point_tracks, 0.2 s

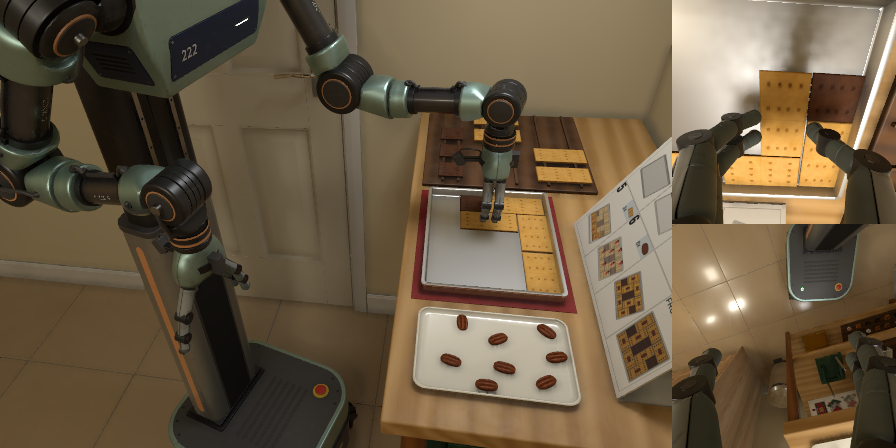R -199 140 857, 6 78 62, 44 -58 69, 126, tips 0 -75 146, 12 74 147, -12 74 147. L 320 -36 1107, 6 78 62, 18 -62 76, 45, tips 0 32 146, 12 -31 146, -12 -31 146. Base. Camera 728, -6 -78 -62
0: (195.5, 254.4, 0.782)
1: (183.5, 342.8, 0.807)
2: (237.7, 280.0, 0.907)
3: (0.000, -0.075, 0.146)
4: (0.012, 0.074, 0.147)
5: (-0.012, 0.074, 0.147)
10: (495.4, 156.3, 1.032)
11: (487.4, 196.5, 1.132)
12: (488.7, 215.2, 1.082)
13: (0.000, 0.032, 0.146)
14: (0.012, -0.031, 0.146)
15: (-0.012, -0.031, 0.146)
base: (0.000, 0.000, 0.000)

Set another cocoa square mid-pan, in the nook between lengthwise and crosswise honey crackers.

0: (195.4, 254.3, 0.782)
1: (183.4, 342.8, 0.807)
2: (237.6, 280.0, 0.907)
10: (492.0, 143.1, 1.043)
11: (484.2, 184.1, 1.143)
12: (485.4, 202.1, 1.092)
14: (0.012, -0.032, 0.146)
15: (-0.012, -0.032, 0.146)
